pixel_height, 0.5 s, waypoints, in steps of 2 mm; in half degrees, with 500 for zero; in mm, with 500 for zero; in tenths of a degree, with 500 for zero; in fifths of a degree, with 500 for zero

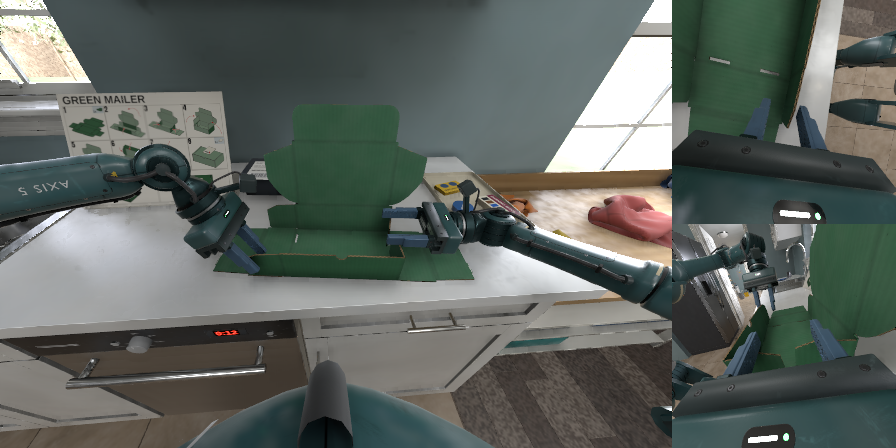R 112 300 356, -100 0 4, 4 -2 100, 70. L -156 331 296, 42 91 -1, -4 1 -100, 38. Base. Head -2 40. Camera 1297, 0 64 77, 100 0 0

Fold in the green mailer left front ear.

R390232490499500497496 L270237485500500500500 B500500500 E501500
